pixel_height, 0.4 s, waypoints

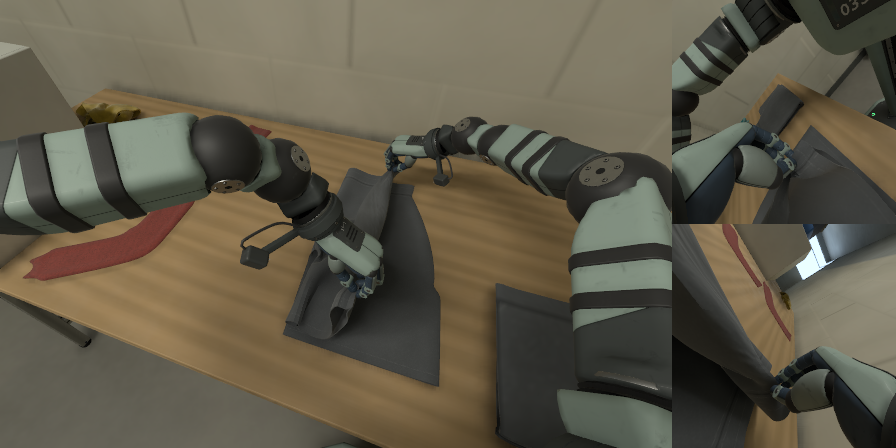R 142 490 606, -15 95 27, -85 -26 46, 0, tips 13 37 103, 17 49 106, 3 49 105, -10 42 103. L 25 402 232, 0 100 1, -95 0 32, 0, tips 15 -40 101, 19 -51 105, 4 -47 104, -10 -44 102. Base. Head -12 49. Camera 578, 0 75 66, 100 0 0

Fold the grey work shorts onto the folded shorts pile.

R395172077501495506500t502512494i501489496m500495498r500500500 L379304153500499500500t503475483i498521490m500508496r500500500 B500500500
